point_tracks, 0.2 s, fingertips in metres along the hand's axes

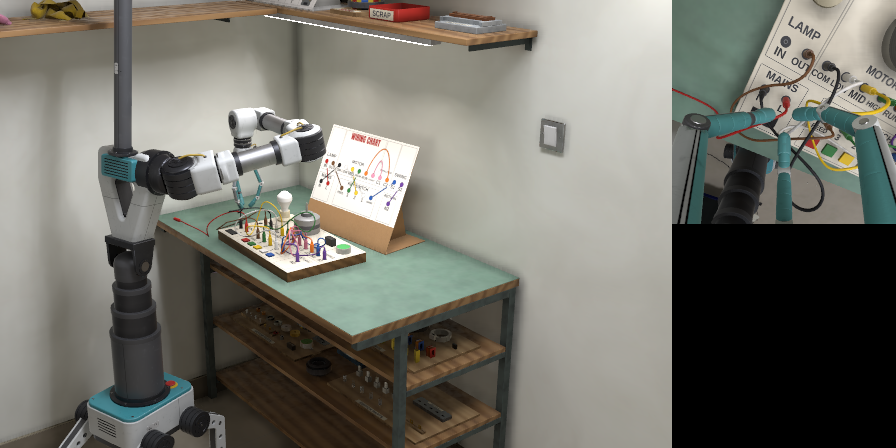R -310 -68 3080, 0 94 34, 54 29 -79, 24, tips 0 -18 200, 15 9 199, -17 10 200. Base. Camera 1935, 0 -94 -34
0: (242.7, 169.2, 3.038)
1: (241.0, 201.3, 3.097)
2: (246.9, 204.8, 3.062)
3 thumb: (0.000, -0.018, 0.200)
4 index: (0.015, 0.009, 0.199)
5 middle: (-0.017, 0.010, 0.200)
base: (0.000, 0.000, 0.000)

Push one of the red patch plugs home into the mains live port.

0: (234.3, 155.4, 3.045)
1: (232.3, 187.8, 3.102)
2: (239.0, 190.9, 3.070)
3 thumb: (0.000, -0.017, 0.200)
4 index: (0.015, 0.009, 0.200)
5 middle: (-0.015, 0.010, 0.200)
